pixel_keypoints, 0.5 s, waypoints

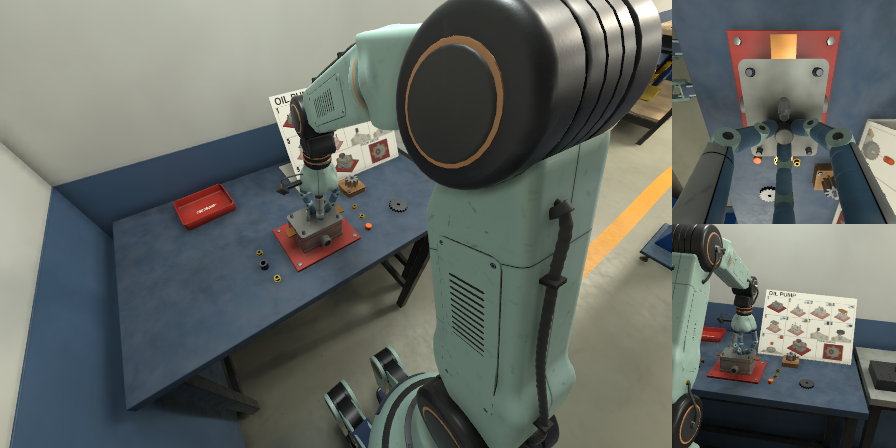R -41 -36 639, -1 65 76, -5 -76 65, 19, tips 0 -17 147, 15 9 147, -15 9 147. Camera 554, 0 -65 -76

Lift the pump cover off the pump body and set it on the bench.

R481422499484482508483473490t500518491i477487485m523486484
